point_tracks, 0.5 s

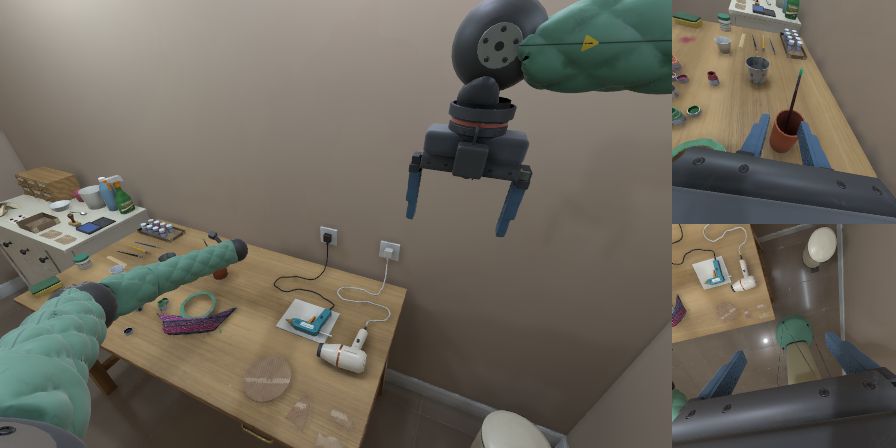R 168 -9 416, 0 85 53, 92 21 -33, 110. L -502 124 1219, -66 13 74, 64 -42 65, 40. Camera 917, 0 -85 -53
0: (474.9, 130.4, 0.352)
1: (407.6, 207.6, 0.438)
2: (504.6, 226.0, 0.394)
10: (225.1, 251.0, 1.131)
11: (220.4, 249.4, 1.239)
12: (207.4, 256.5, 1.200)

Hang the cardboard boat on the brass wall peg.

0: (474.6, 130.4, 0.353)
1: (407.5, 207.6, 0.438)
2: (504.4, 225.9, 0.395)
10: (213.5, 259.9, 1.101)
11: (217.4, 266.0, 1.214)
12: (203.7, 273.7, 1.178)
